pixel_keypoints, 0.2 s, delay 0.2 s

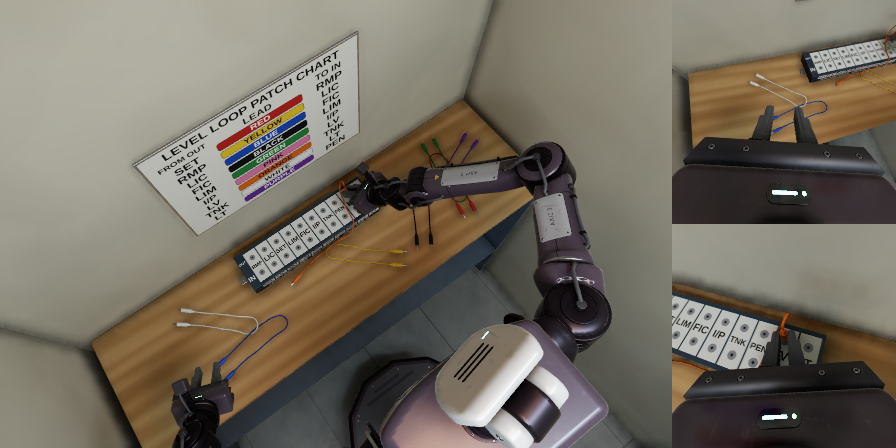R 34 -91 1374, -56 -8 82, 54 -79 29, 10. L -277 319 1054, -15 -36 92, 96 -26 5, 29. Base. Camera 1319, -5 -37 -93

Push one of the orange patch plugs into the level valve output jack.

R538455509509457509513449507 L366777500
